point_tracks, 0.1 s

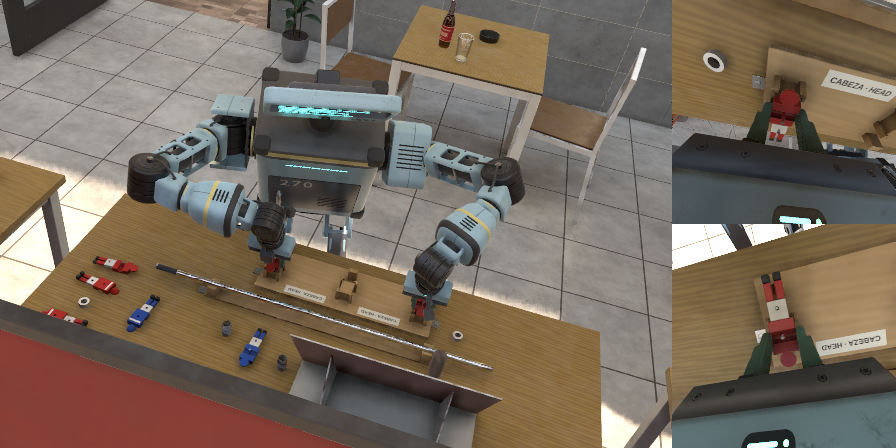R -161 97 1736, -1 49 87, 95 27 -14, 33. L 221 204 1678, 0 51 86, -95 -27 16, 33. Base. Camera 1274, 12 -75 -65
0: (270.3, 238.1, 1.632)
1: (264.2, 257.0, 1.740)
2: (283.3, 262.7, 1.732)
10: (427.8, 283.2, 1.575)
11: (411.8, 300.5, 1.682)
12: (432.3, 306.5, 1.674)
base: (0.000, 0.000, 0.000)

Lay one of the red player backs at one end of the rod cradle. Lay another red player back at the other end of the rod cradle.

0: (270.2, 239.6, 1.635)
1: (269.9, 260.1, 1.741)
2: (277.3, 262.3, 1.738)
10: (427.4, 284.6, 1.578)
11: (417.8, 303.7, 1.683)
12: (425.5, 306.0, 1.680)
